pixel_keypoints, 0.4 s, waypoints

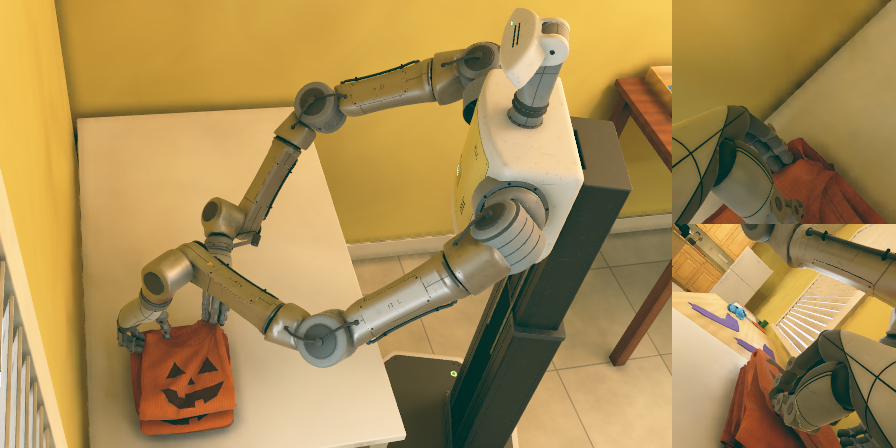R -263 208 1830, -15 97 21, 13 23 -96, 0, tips 19 53 130, 26 59 135, 6 59 134, -11 54 132. L -395 241 1775, 21 65 73, 97 -20 -10, 41, tips 14 -22 134, 25 -80 135, 6 -80 135, -11 -80 132. Base. Camera 2365, 12 -68 -72

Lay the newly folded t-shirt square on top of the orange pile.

R389560500382634500382639500t502523487i495479490m500491496r500500500 L299620504330666505304672503t500500500i500500500m500500500r500500500 B500500500
